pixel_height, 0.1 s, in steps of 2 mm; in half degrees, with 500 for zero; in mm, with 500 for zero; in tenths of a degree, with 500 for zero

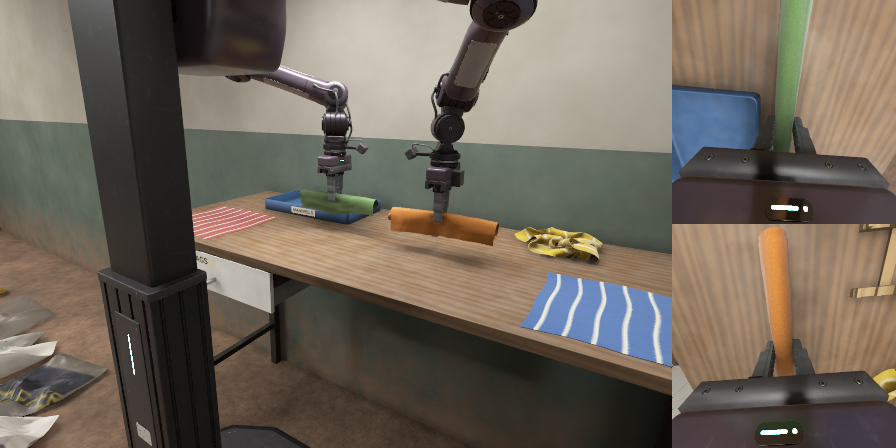R 254 250 924, 0 100 0, 55 0 83, 24. L -2 251 1145, 0 100 0, -56 0 -83, 25. Base. Camera 1202, 0 28 96, 100 0 0

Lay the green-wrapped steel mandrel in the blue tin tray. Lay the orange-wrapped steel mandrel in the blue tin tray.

R439214477500500500476 L334194477500500500475 B504507500
